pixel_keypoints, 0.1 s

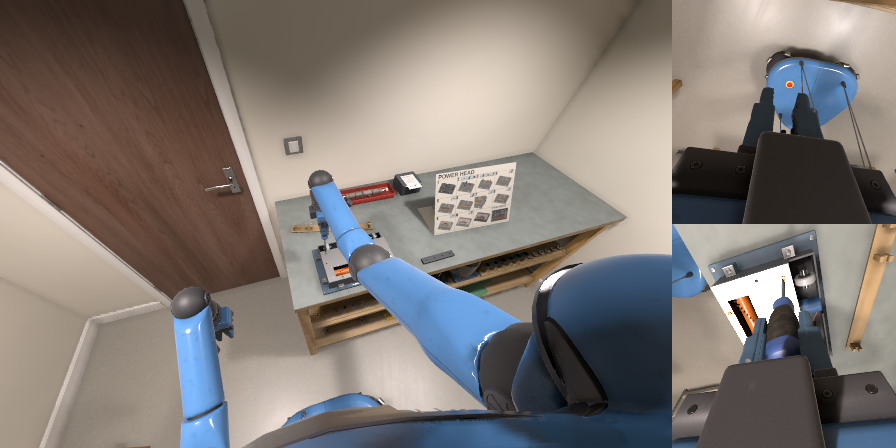R -45 17 917, 1 65 76, -19 -74 64, 30. L -331 327 724, 0 65 76, 96 -21 18, 22. Base. Head -16 49. Camera 1766, 0 -65 -76

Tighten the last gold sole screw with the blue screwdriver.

R486472500488508512485503489 L373640500 B500500500
